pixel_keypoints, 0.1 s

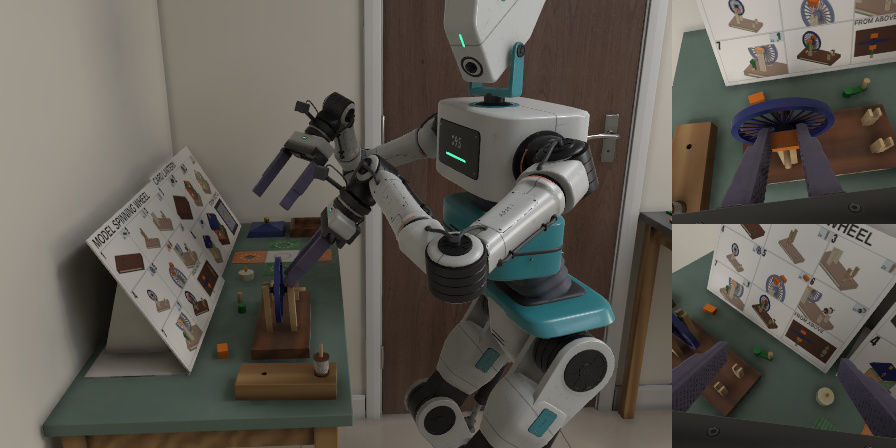R -145 -62 1373, -58 80 -14, -54 -25 81, 128. L -86 101 1179, -63 74 22, -3 -31 95, 30. Base. Camera 1354, -2 -95 -31

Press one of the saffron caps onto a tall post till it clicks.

R466397500450470500421449500 L493518503457584492457590516 B500500500
